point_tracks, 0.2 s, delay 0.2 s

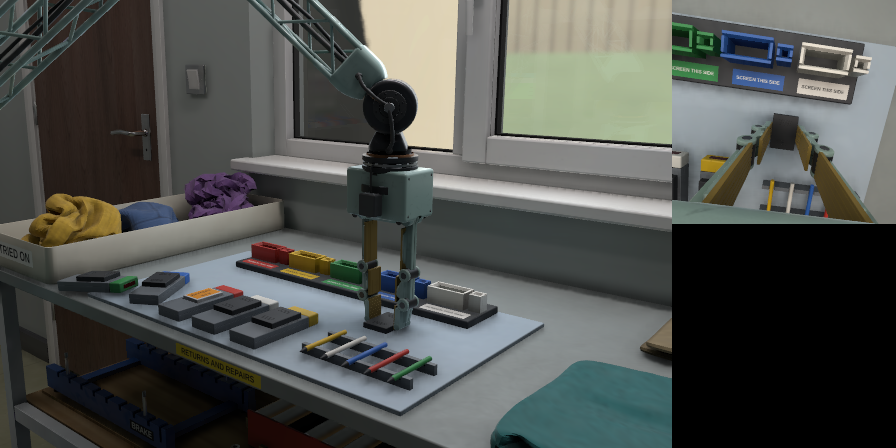R 86 144 1202, 0 98 22, 76 14 -63, 47. Base. Camera 439, 0 -98 -22
0: (387.6, 239.2, 1.176)
1: (370.6, 304.3, 1.223)
2: (402.8, 313.1, 1.181)
base: (0.000, 0.000, 0.000)

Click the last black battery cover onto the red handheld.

0: (386.8, 235.9, 1.175)
1: (372.8, 302.0, 1.218)
2: (398.5, 308.9, 1.184)
